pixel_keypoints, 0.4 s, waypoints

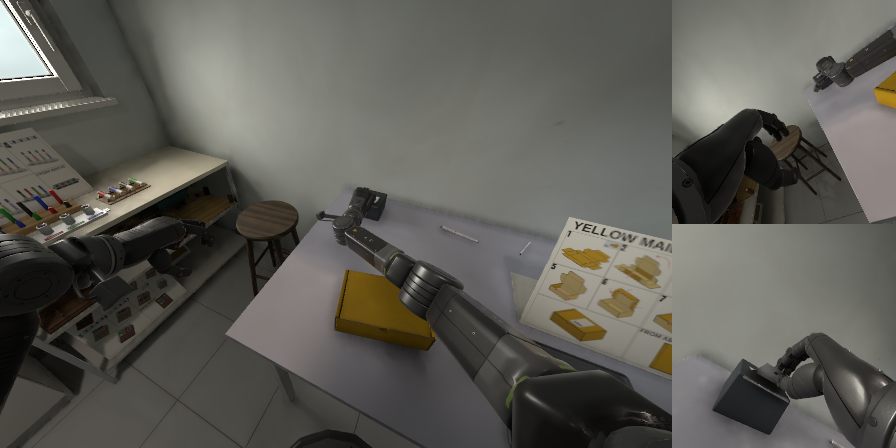R 105 -93 851, 33 -4 94, 26 -96 -13, 0, tips 15 42 123, 24 52 125, 6 53 125, -10 41 56, -22 41 51. L -286 65 458, 10 48 87, -34 84 -43, 52, tips 15 -13 124, 24 -81 125, 6 -81 125, -9 -40 66, -22 -39 60. Base. Head -15 36. Camera 592, 2 -76 -65

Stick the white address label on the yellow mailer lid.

R517442409525452422526443421t502512495i498493497m499493497r500501499l501500500 L311505501348572498371521504t500501500i500500500m500501500r500500500l500500500 B500500500
